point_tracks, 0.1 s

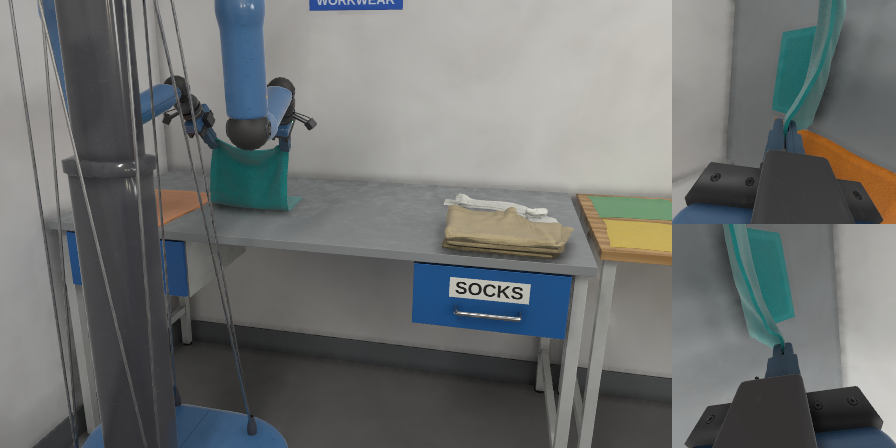R -152 -234 1845, -1 56 83, 21 -81 55, 2. L -380 -251 1904, 32 59 74, -20 81 -56, 6. Base. Camera 1319, 0 -96 -30
0: (282.1, 117.2, 1.746)
1: (283.5, 148.1, 1.839)
2: (285.4, 142.6, 1.851)
10: (193.6, 114.2, 1.815)
11: (211.4, 145.2, 1.897)
12: (214.0, 139.0, 1.911)
base: (0.000, 0.000, 0.000)

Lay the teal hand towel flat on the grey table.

0: (279.2, 127.1, 1.729)
1: (281.1, 157.2, 1.824)
2: (282.9, 151.8, 1.835)
10: (190.4, 123.8, 1.799)
11: (209.0, 153.4, 1.883)
12: (211.1, 148.5, 1.894)
